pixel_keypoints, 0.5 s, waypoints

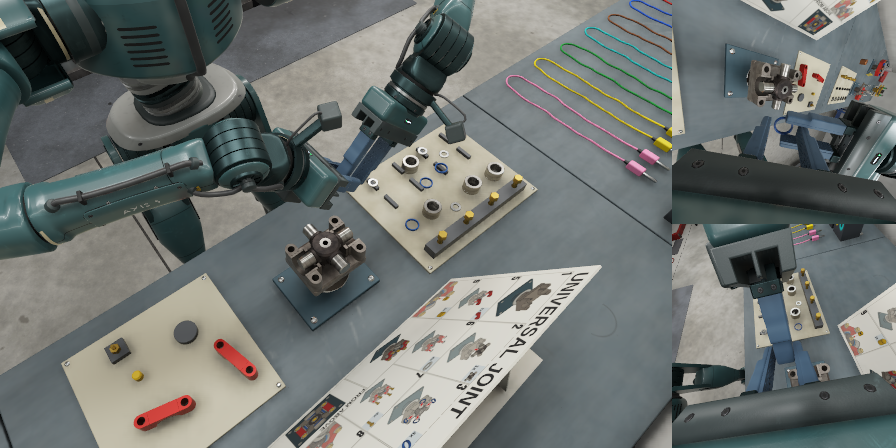R 11 -69 652, 56 3 83, 62 65 -44, 26. L 25 -75 657, -55 75 36, -56 -1 -83, 36. Base. Camera 716, 1 -55 -83

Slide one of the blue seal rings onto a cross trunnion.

R441400429489414441494455455 L605308624563405675583396650
